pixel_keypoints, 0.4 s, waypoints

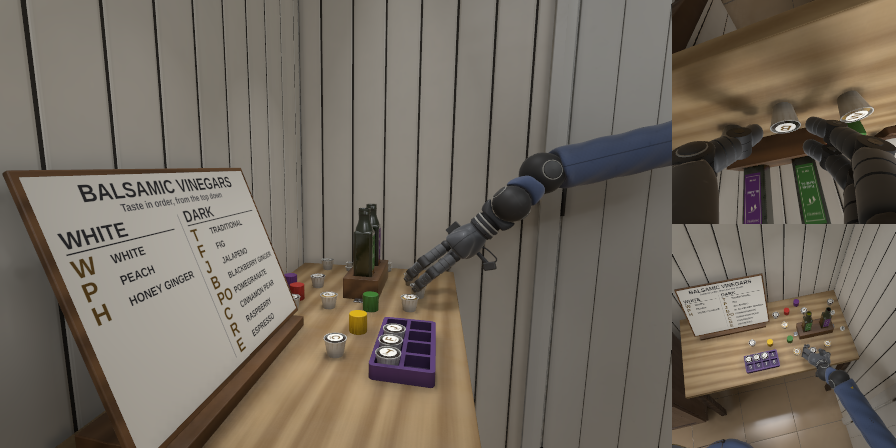R 204 132 900, -65 66 36, -52 -5 -85, 50, tips 0 -37 177, 15 35 178, -15 35 178. Base. Camera 1145, 0 -99 -15

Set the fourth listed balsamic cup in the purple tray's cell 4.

R621534501586580497578584506t500507500i500495499m500495500 B500500500
